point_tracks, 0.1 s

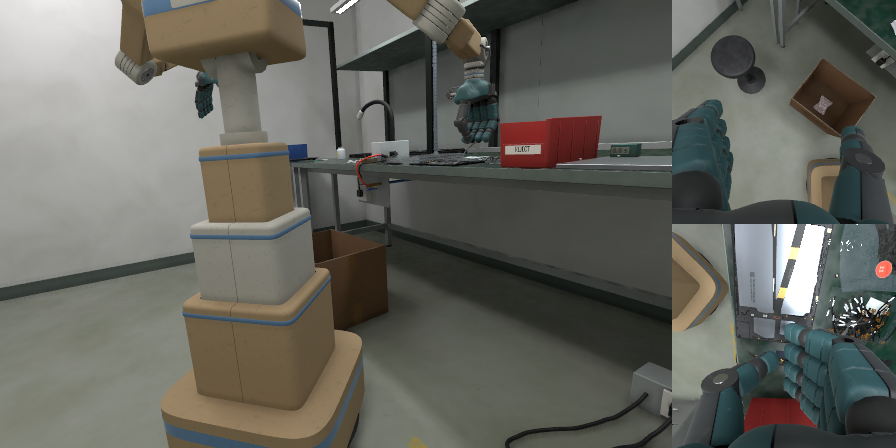R 466 -301 1203, 7 97 22, 87 -17 47, 6, tips 0 -21 179, 43 11 183, 14 11 183, -14 11 183, -43 11 183. L -523 -534 1621, 20 77 60, 95 0 -31, 156, tips 0 97 180, 43 -93 183, 14 -93 183, -14 -93 183, -43 -93 183. Camera 858, -7 -97 -22
0: (472.6, 97.4, 1.176)
1: (469.2, 134.7, 1.197)
2: (474.5, 134.3, 1.209)
3: (0.000, -0.021, 0.179)
4: (0.043, 0.011, 0.183)
5: (0.014, 0.011, 0.183)
6: (-0.014, 0.011, 0.183)
7: (-0.043, 0.011, 0.183)
10: (210.3, 79.9, 1.549)
11: (237.6, 104.5, 1.594)
12: (204.9, 108.5, 1.649)
13: (0.000, 0.097, 0.180)
14: (0.043, -0.093, 0.183)
15: (0.014, -0.093, 0.183)
16: (-0.014, -0.093, 0.183)
17: (-0.043, -0.093, 0.183)

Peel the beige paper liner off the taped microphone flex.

0: (473.6, 97.4, 1.177)
1: (470.9, 134.6, 1.201)
2: (475.6, 134.2, 1.207)
3: (0.000, -0.017, 0.178)
4: (0.043, 0.009, 0.183)
5: (0.014, 0.009, 0.183)
6: (-0.014, 0.009, 0.183)
7: (-0.043, 0.009, 0.183)
10: (210.3, 80.0, 1.550)
11: (237.6, 104.6, 1.594)
12: (204.9, 108.5, 1.649)
